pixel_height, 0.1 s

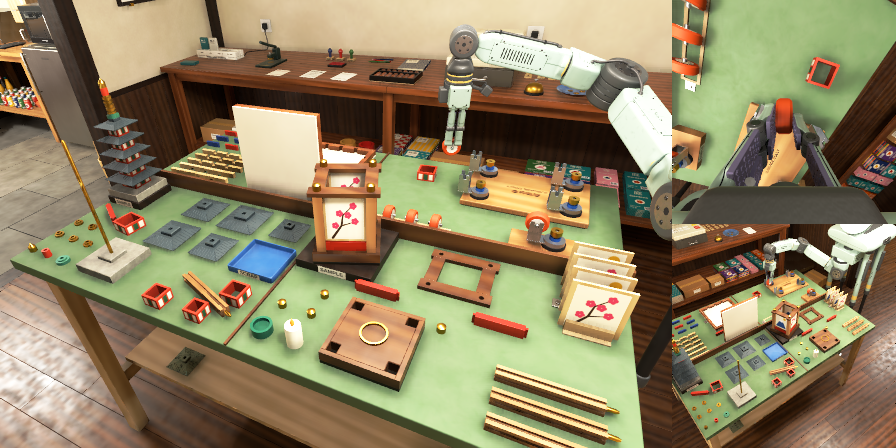R 297 473 1100, -1 100 0, 7 0 100, 20. Base. Camera 642, -3 56 83, 100 5 0

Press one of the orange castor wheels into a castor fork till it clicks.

R466131170500527499492 B500500500
